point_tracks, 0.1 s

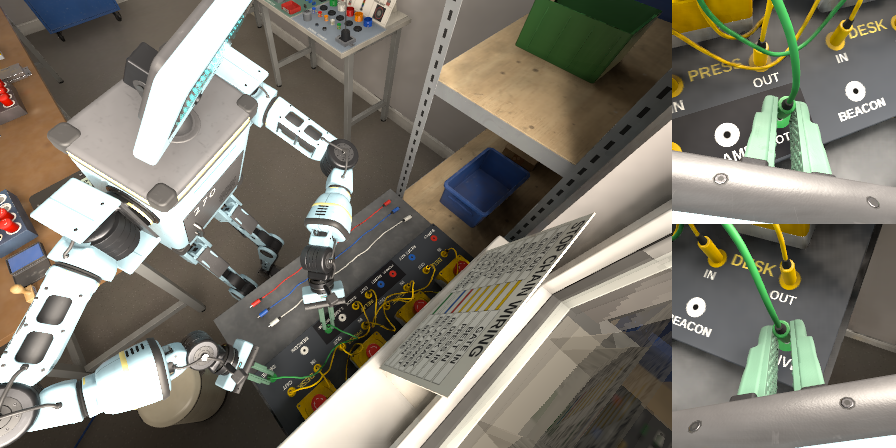R -183 403 820, 62 56 55, -33 82 -47, 12. L -22 285 884, 12 93 35, -98 16 -8, 12. Base. Camera 983, -1 -50 -87
0: (229.2, 361.0, 0.754)
1: (268.2, 369.1, 0.828)
2: (263.0, 381.9, 0.812)
10: (321.4, 286.7, 0.842)
11: (321.6, 323.8, 0.883)
12: (332.7, 321.7, 0.885)
base: (0.000, 0.000, 0.000)

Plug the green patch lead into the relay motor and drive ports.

0: (229.2, 360.9, 0.753)
1: (267.3, 371.4, 0.824)
2: (264.0, 379.5, 0.815)
10: (321.6, 286.4, 0.843)
11: (323.9, 323.0, 0.885)
12: (330.8, 321.7, 0.886)
